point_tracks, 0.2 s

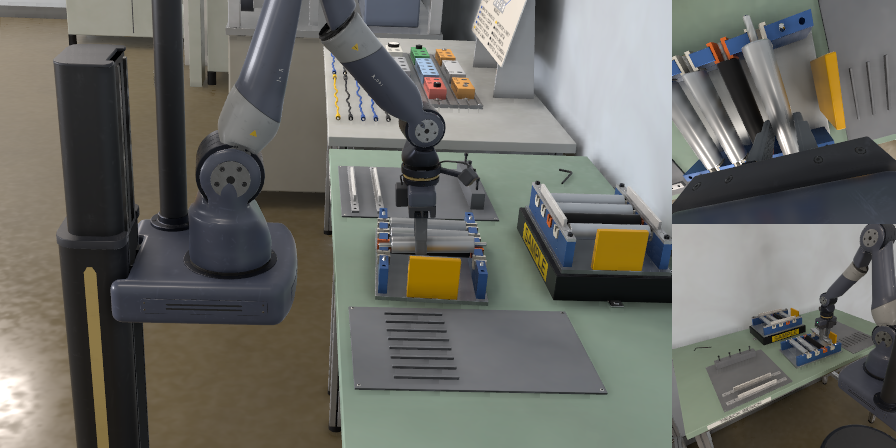R 153 35 1636, 3 92 40, -4 40 -92, 29. Base. Camera 756, 4 -92 -40
0: (420.2, 180.1, 1.588)
1: (418.9, 236.6, 1.658)
2: (420.1, 247.9, 1.613)
base: (0.000, 0.000, 0.000)

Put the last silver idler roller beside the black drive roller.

0: (419.9, 183.1, 1.590)
1: (419.2, 242.7, 1.646)
2: (419.7, 247.4, 1.628)
